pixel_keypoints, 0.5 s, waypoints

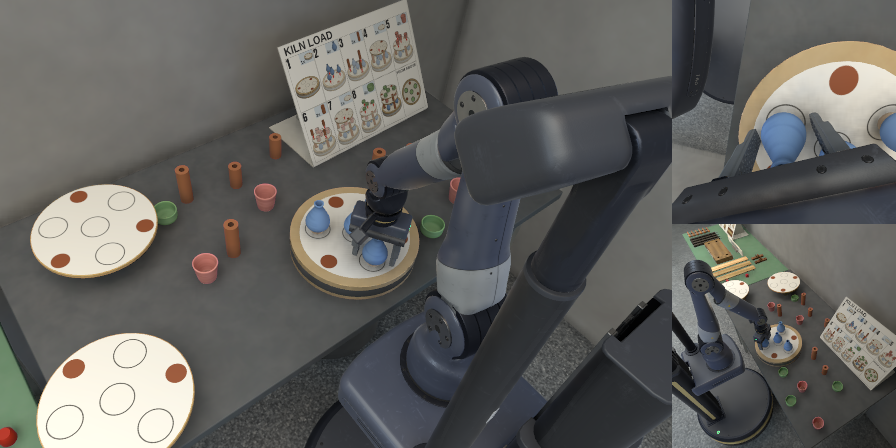R 79 61 1149, -7 65 75, -95 -28 16, 68. Base. Camera 974, 7 -65 -75

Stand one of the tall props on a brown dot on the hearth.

R547470479561540480517520482 B500500500
